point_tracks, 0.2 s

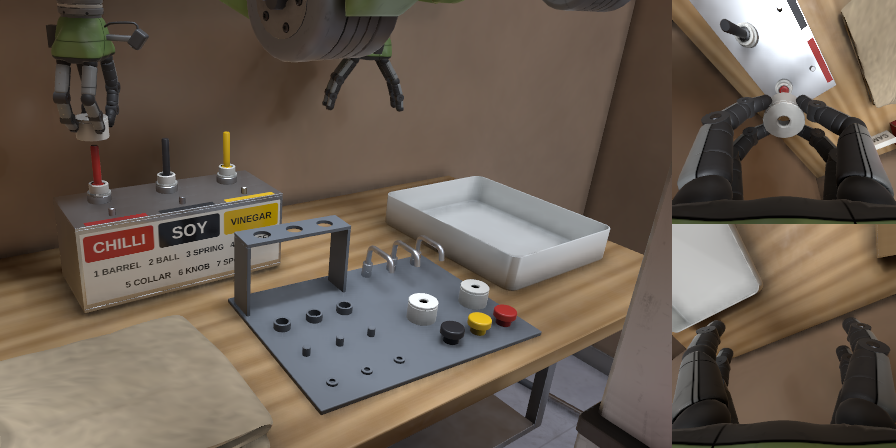R 57 -252 1232, -7 92 39, -97 2 -22, 126, tips 18 -74 147, 18 74 147, -18 74 147, -18 -74 147. L -367 -155 891, -6 92 39, -1 39 -92, 25, tips 19 20 146, 18 -21 146, -18 -21 146, -18 22 145. Base. Camera 501, 6 -92 -39
0: (367.2, 41.5, 1.186)
1: (395.7, 102.3, 1.248)
2: (327.8, 100.8, 1.216)
3: (0.018, -0.074, 0.147)
4: (0.018, 0.074, 0.147)
5: (-0.018, 0.074, 0.147)
6: (-0.018, -0.074, 0.147)
10: (82.3, 36.3, 0.844)
11: (84.7, 123.1, 0.870)
12: (96.3, 116.2, 0.911)
13: (0.019, 0.020, 0.146)
14: (0.018, -0.021, 0.146)
15: (-0.018, -0.021, 0.146)
16: (-0.018, 0.022, 0.145)
base: (0.000, 0.000, 0.000)

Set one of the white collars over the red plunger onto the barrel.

0: (367.5, 41.6, 1.186)
1: (395.9, 102.4, 1.248)
2: (328.0, 100.8, 1.215)
10: (83.2, 37.0, 0.844)
11: (87.5, 122.5, 0.878)
12: (95.2, 117.9, 0.905)
13: (0.018, 0.000, 0.138)
14: (0.019, 0.008, 0.133)
15: (-0.017, 0.008, 0.133)
16: (-0.017, -0.007, 0.132)
